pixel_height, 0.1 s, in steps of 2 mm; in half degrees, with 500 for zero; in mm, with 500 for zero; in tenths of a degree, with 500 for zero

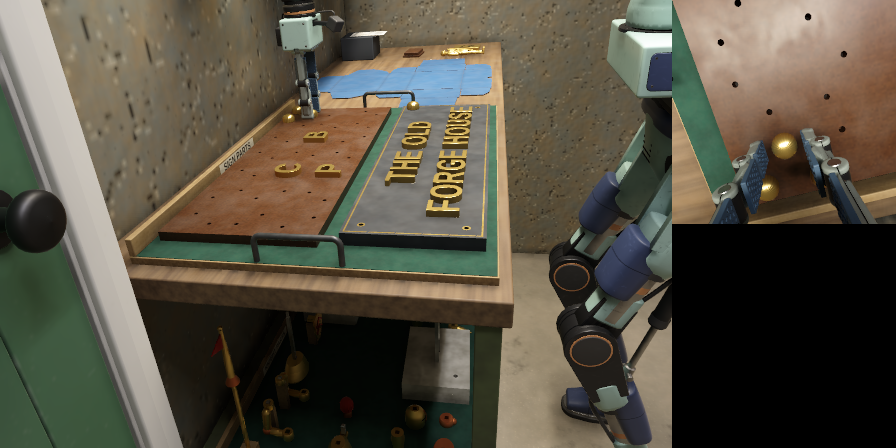R -84 302 1157, 0 100 0, -25 0 -97, 39. Base. Camera 1202, -4 46 89, 100 9 0

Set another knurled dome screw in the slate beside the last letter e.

R310106449500500500497 B500500500
